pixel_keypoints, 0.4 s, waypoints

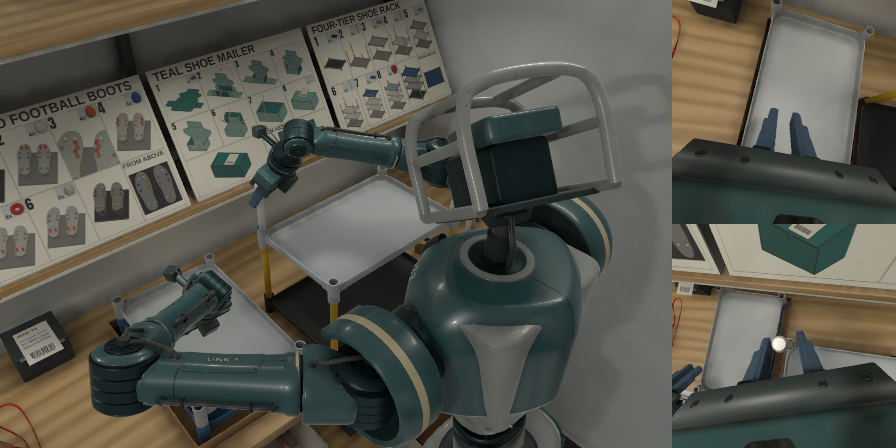R -170 -60 1375, -45 53 72, 49 -53 70, 34. L -292 207 1259, -34 42 84, 77 -39 51, 18. Base. Camera 1127, -1 -80 -60

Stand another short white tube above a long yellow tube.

R467372466437431468451415469 L366623500365643500349656500 B499500500
